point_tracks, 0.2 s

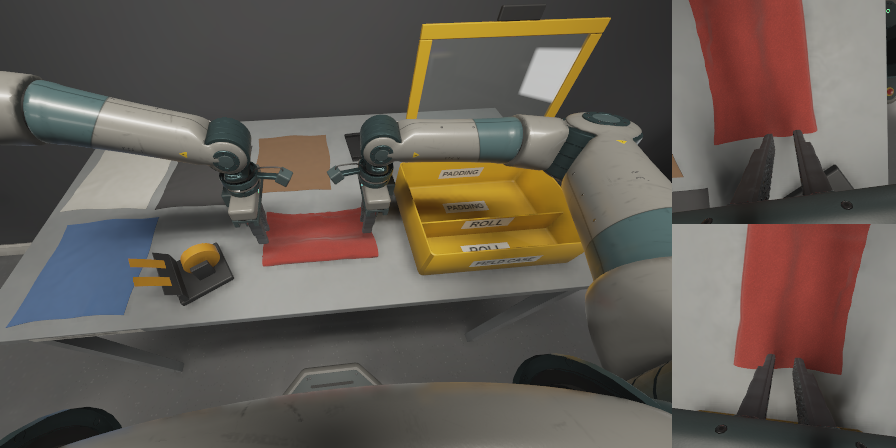R 79 -2 681, 0 57 82, -10 -82 57, 25. L -179 23 639, 0 58 81, 10 81 -58, 26. Base. Head -6 54. Camera 1459, 0 -58 -82
0: (370.4, 191.6, 0.583)
1: (366.5, 229.4, 0.668)
2: (363.7, 215.5, 0.694)
10: (249.4, 200.3, 0.541)
11: (261.7, 240.2, 0.625)
12: (262.9, 224.7, 0.652)
base: (0.000, 0.000, 0.000)
head: (-0.099, 0.949)

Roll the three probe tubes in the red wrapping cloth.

0: (371.2, 199.3, 0.575)
1: (367.2, 236.8, 0.660)
2: (364.4, 222.6, 0.686)
10: (253.4, 206.9, 0.561)
11: (264.9, 244.7, 0.645)
12: (265.9, 229.4, 0.672)
